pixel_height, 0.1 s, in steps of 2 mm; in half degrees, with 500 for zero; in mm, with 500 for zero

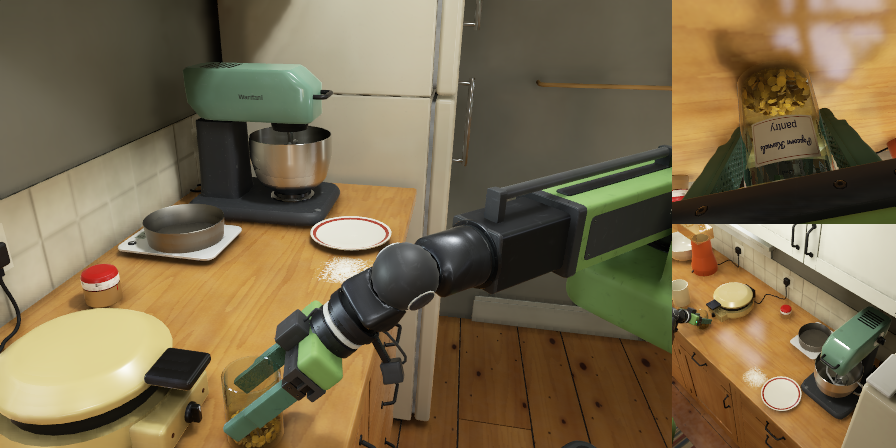R -116 456 512, -74 67 -1, 2 0 -100, 69. Camera 1417, 0 39 92, 100 1 0

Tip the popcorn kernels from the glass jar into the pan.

R242401482500500501490
